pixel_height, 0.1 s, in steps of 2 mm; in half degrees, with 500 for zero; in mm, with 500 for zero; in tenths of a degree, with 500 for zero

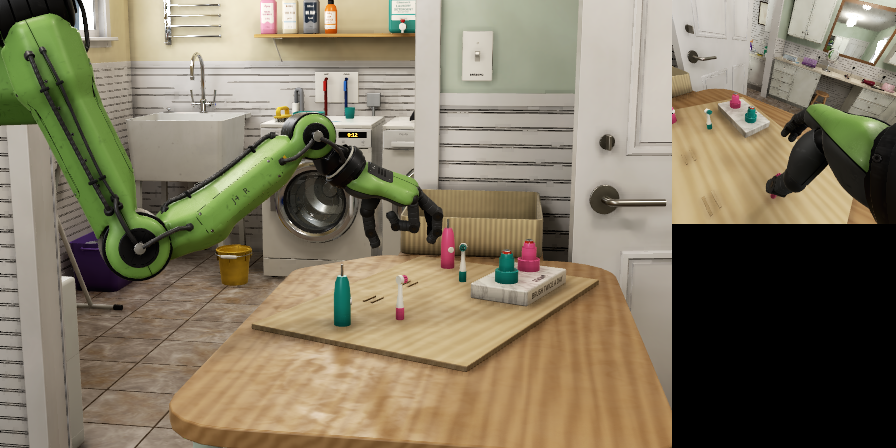R 98 296 1416, 18 93 33, 98 -15 -12, 71, tips 15 6 124, 23 92 126, 7 91 125, -10 40 66. Base. Camera 1292, 0 19 98, 100 1 0

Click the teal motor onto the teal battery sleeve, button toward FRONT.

R379237499486492505477t500513500i500488500m500488500r500500500 B500500500
